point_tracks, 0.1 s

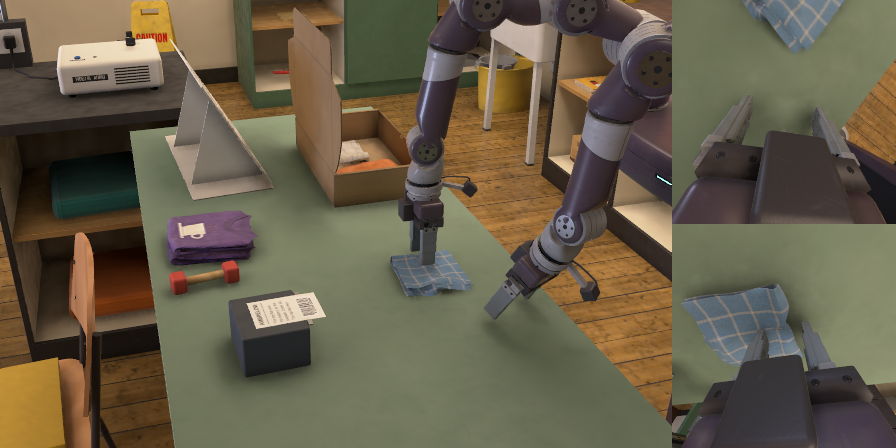R 169 54 1596, 2 89 45, -23 -43 87, 49. L 308 133 1440, -34 61 72, 73 -31 61, 85. Base. Camera 815, -1 -89 -47
0: (422.8, 194.9, 1.543)
1: (427.1, 258.8, 1.566)
2: (415.7, 242.7, 1.626)
10: (544.4, 259.2, 1.353)
11: (526.6, 287.6, 1.471)
12: (490.8, 309.5, 1.408)
base: (0.000, 0.000, 0.000)

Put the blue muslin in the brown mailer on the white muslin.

0: (422.8, 197.7, 1.546)
1: (427.0, 261.5, 1.569)
2: (415.6, 245.3, 1.629)
10: (544.3, 259.3, 1.353)
11: (526.5, 287.7, 1.471)
12: (490.7, 309.6, 1.408)
